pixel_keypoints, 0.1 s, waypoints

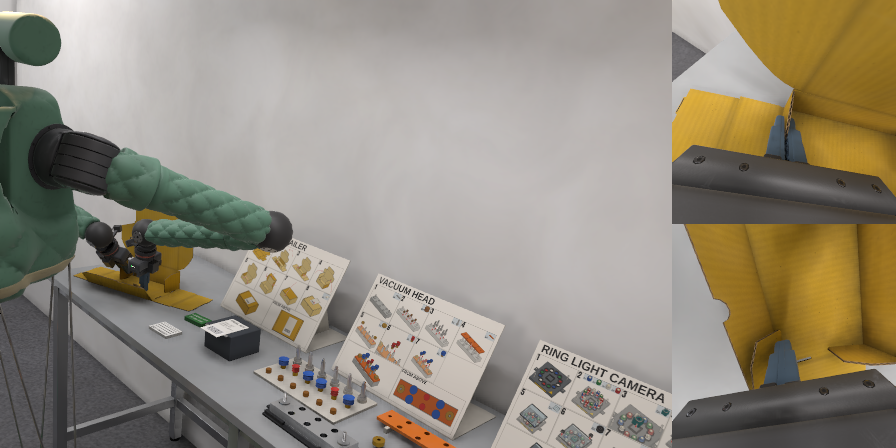R -641 212 2216, -16 89 43, 44 -33 83, 0. L -750 162 2369, 18 60 78, 91 20 -36, 2. Base. Camera 1704, 11 -96 -25

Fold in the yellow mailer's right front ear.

R321517506312570494324562510 L276542501291571501289570500 B500500499
